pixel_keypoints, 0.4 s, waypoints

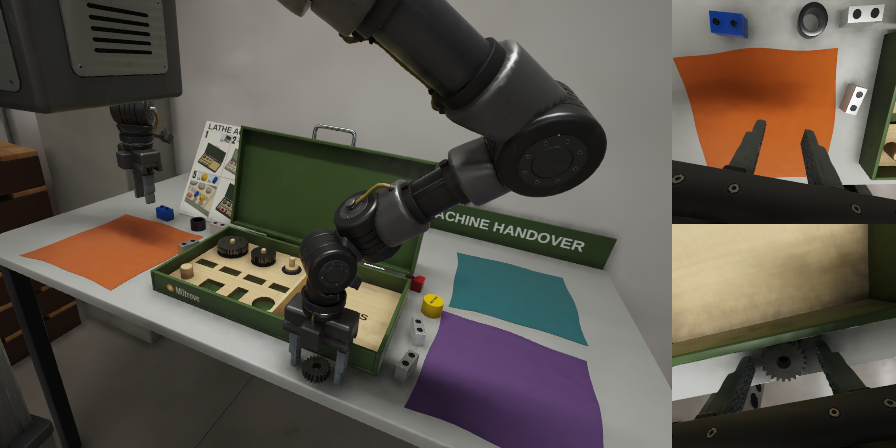R -32 240 609, -9 90 42, 92 24 -31, 70. L -474 -71 893, -10 90 42, 79 33 -51, 41. Base. Camera 491, 10 -90 -42

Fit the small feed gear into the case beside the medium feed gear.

R486625500459697498502723502 L303385500
